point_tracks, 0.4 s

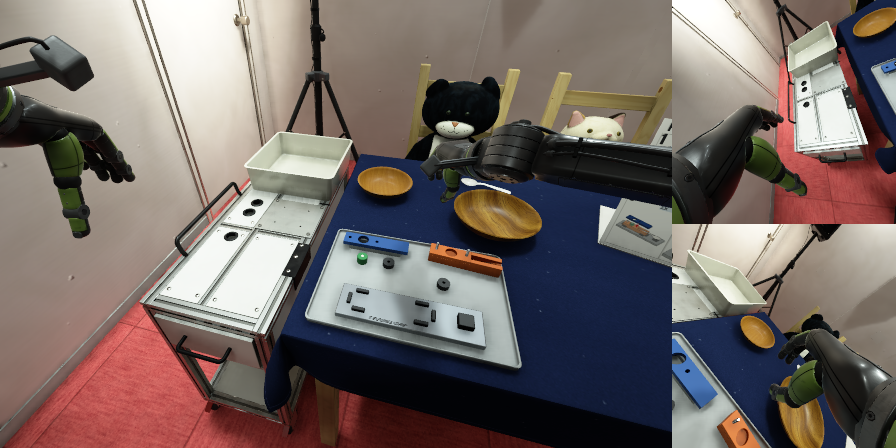R 213 -79 632, 3 52 85, -14 -84 52, 42, tips 15 18 124, 24 75 125, 6 75 125, -10 40 66, -22 39 59. L -293 -33 389, 0 77 63, 12 63 -77, 96, tips 15 12 123, 21 -106 124, 4 -106 125, -13 -107 122, -28 -104 102. Base. Camera 516, 0 -77 -63
0: (457.0, 141.0, 0.529)
1: (443.9, 196.7, 0.616)
2: (434.4, 173.2, 0.648)
3: (0.015, 0.018, 0.124)
4: (0.024, 0.075, 0.125)
5: (0.006, 0.075, 0.125)
6: (-0.010, 0.040, 0.066)
7: (-0.022, 0.039, 0.059)
10: (46.9, 98.5, 0.313)
11: (79.3, 225.7, 0.344)
12: (122.1, 173.3, 0.433)
13: (0.015, 0.012, 0.123)
14: (0.021, -0.106, 0.124)
15: (0.004, -0.106, 0.125)
16: (-0.013, -0.107, 0.122)
17: (-0.028, -0.104, 0.102)
base: (0.000, 0.000, 0.000)

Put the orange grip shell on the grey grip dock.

0: (484.1, 174.8, 0.560)
1: (465.7, 233.3, 0.620)
2: (464.1, 213.5, 0.664)
7: (-0.022, 0.039, 0.060)
10: (47.5, 98.7, 0.313)
11: (79.7, 225.8, 0.344)
12: (122.3, 173.4, 0.433)
